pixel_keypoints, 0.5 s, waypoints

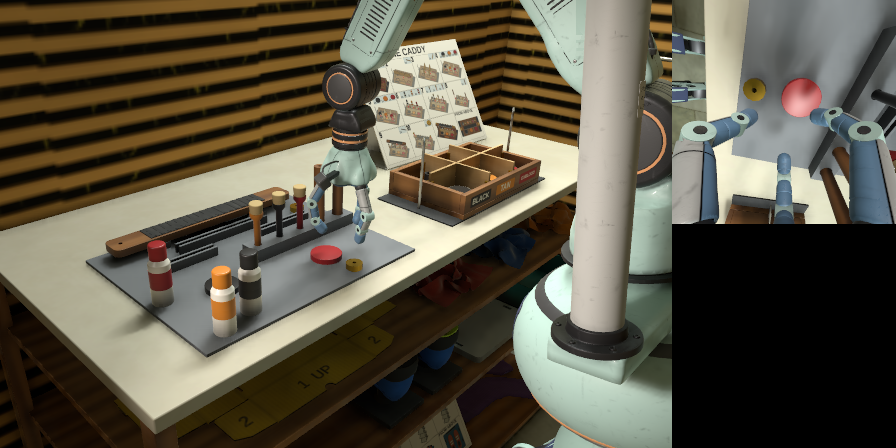R 19 4 1083, -3 90 43, -52 -38 77, 68, tips 0 -42 147, 36 21 147, -36 21 147. Base. Camera 527, 2 -90 -43

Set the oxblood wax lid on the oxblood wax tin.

R491425498500537493480504503t500500500i500500500m500499500 B500500500
